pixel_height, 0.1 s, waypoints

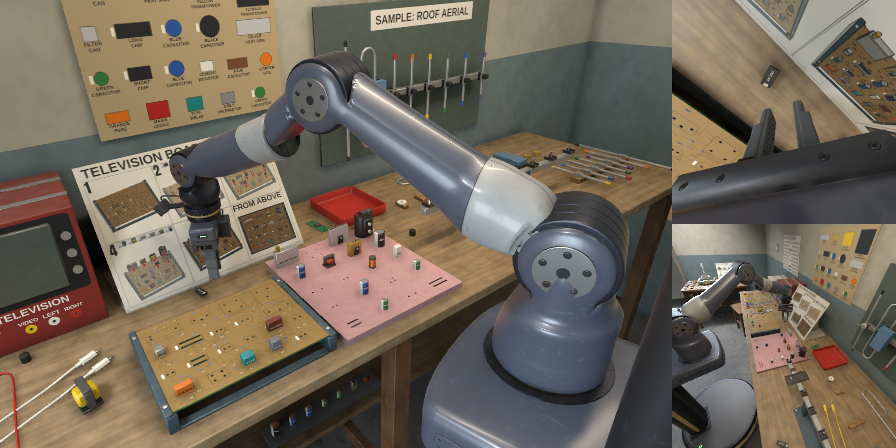R -269 520 802, 0 100 0, -13 0 99, 24. Base. Camera 564, -2 47 88, 100 4 0

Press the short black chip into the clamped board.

R210269042500526500500 B500501500
